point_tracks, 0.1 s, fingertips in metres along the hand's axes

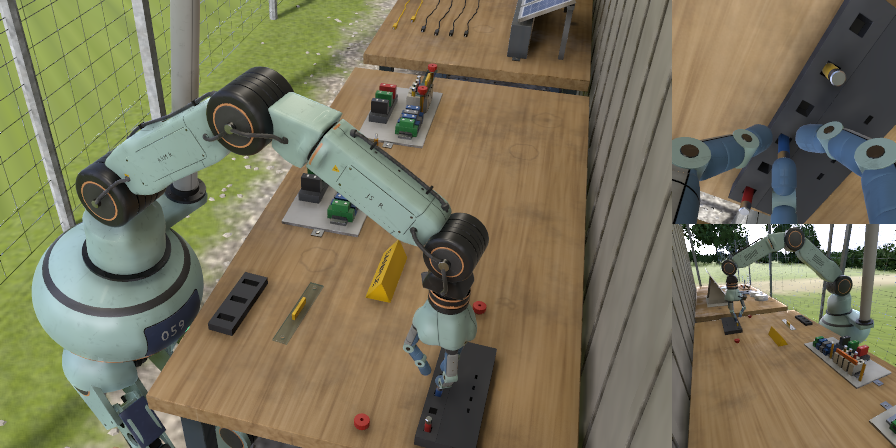R 161 232 1148, -1 80 60, 95 21 -25, 19, tips 0 -18 147, 16 9 147, -14 8 146. Base. Camera 935, 0 -80 -60
0: (445.0, 314.8, 1.075)
1: (424.9, 366.3, 1.152)
2: (449.0, 372.7, 1.143)
3 thumb: (0.000, -0.018, 0.147)
4 index: (0.016, 0.009, 0.147)
5 middle: (-0.014, 0.008, 0.146)
base: (0.000, 0.000, 0.000)

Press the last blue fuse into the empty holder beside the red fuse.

0: (446.8, 318.8, 1.070)
1: (426.2, 370.6, 1.147)
2: (451.5, 377.1, 1.137)
5 middle: (-0.016, 0.009, 0.147)
